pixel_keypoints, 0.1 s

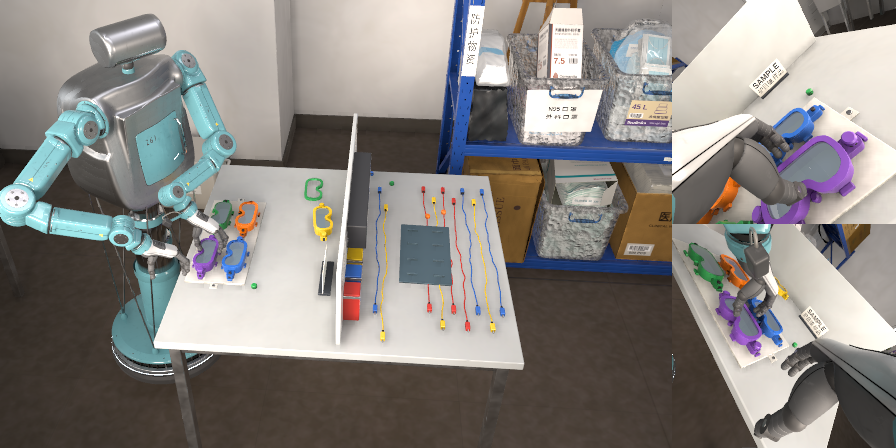R -510 148 2098, -1 80 60, 95 -17 25, 78, tips 15 0 125, 22 93 126, 4 93 126. L -416 78 2272, -1 81 58, -100 -4 5, 50, tips 15 -15 125, 21 -80 126, 4 -80 125. Base. Camera 1483, 1 -80 -60

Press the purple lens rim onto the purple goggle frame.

R327525500319575501348566499t500501500i500499500m500500500 L374489499368532500385534501t500499500i500500500m500501500
